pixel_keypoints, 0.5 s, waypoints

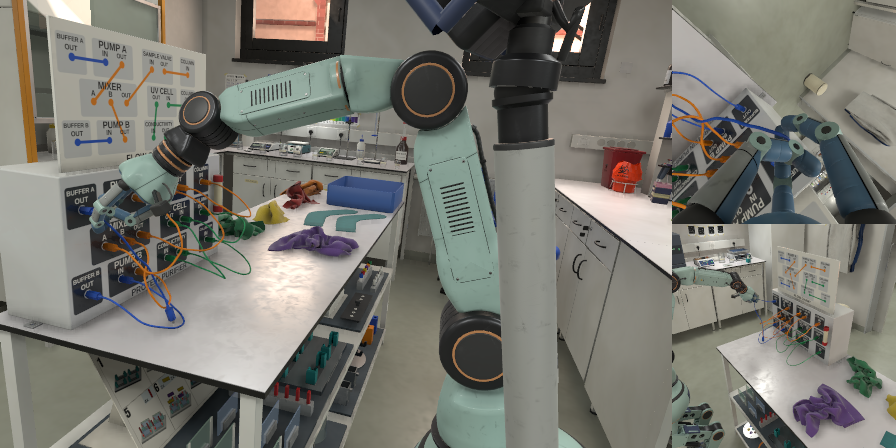R -387 4 728, -73 68 7, -67 -69 -28, 12, tips 0 28 102, 5 2 144, -8 2 146. Base. Camera 455, 8 -96 -25

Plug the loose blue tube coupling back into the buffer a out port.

R314408475267490473258477477t500500500i497500499m506499497 B500500500
